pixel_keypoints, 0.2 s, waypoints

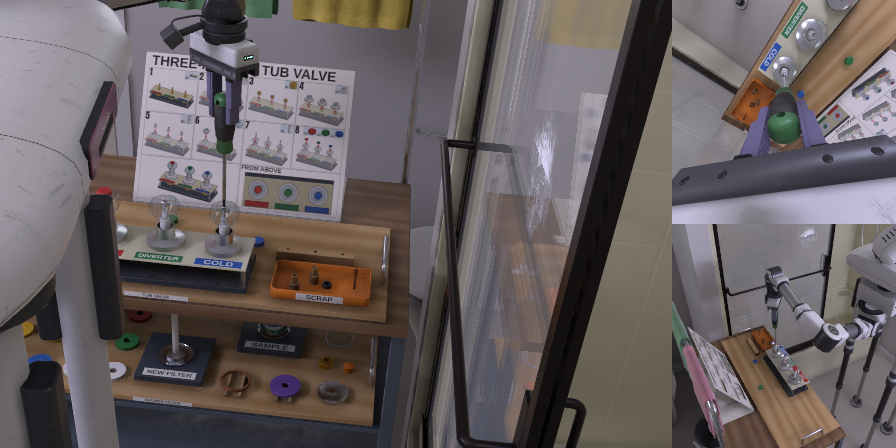R -176 -175 1303, -7 85 51, -71 -40 57, 31. Base. Camera 1700, 7 -85 -52

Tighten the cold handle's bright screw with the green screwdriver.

R389214496398330502378320492 B500500500
